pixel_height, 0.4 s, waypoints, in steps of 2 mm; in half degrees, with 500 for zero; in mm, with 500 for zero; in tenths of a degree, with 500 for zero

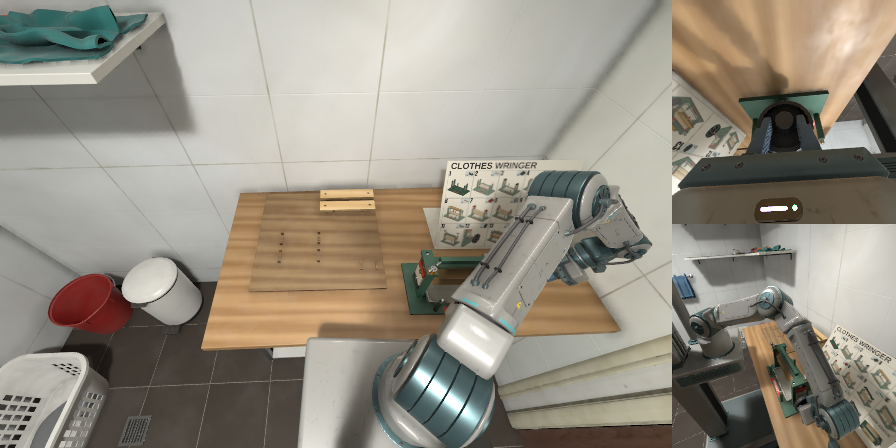R 561 711 368, -60 80 -1, 0 0 -100, 35. Base. Camera 1568, 0 78 62, 100 0 0

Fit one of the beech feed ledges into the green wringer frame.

R553260471500500500500 B500500500
